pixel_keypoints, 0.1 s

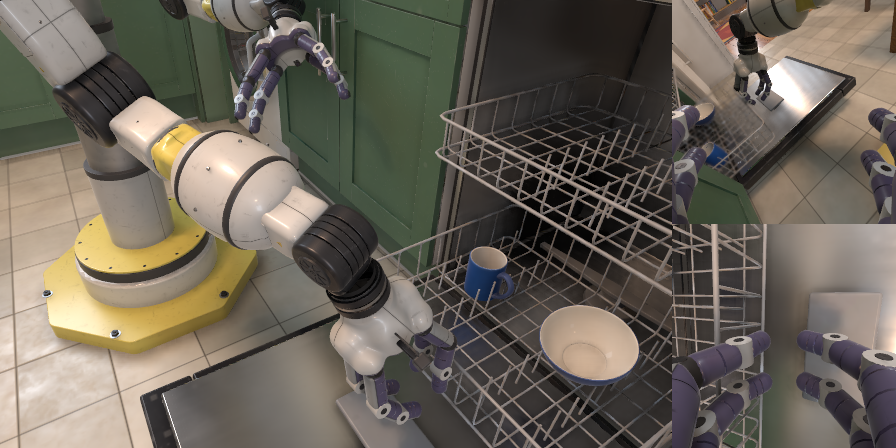R 132 271 788, 40 72 58, -77 60 -22, 31, tips 29 -28 234, 29 28 235, -29 28 235, -29 -28 234. L -101 -279 1052, 10 89 -45, -91 26 31, 202, tips 29 117 235, 29 -117 234, -29 -117 234, -29 117 234. Camera 736, -1 -81 -58

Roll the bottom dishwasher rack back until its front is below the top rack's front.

R571660523605704520581737519t500500501i500500500m500500500r500499500 L452259500414340500499290500
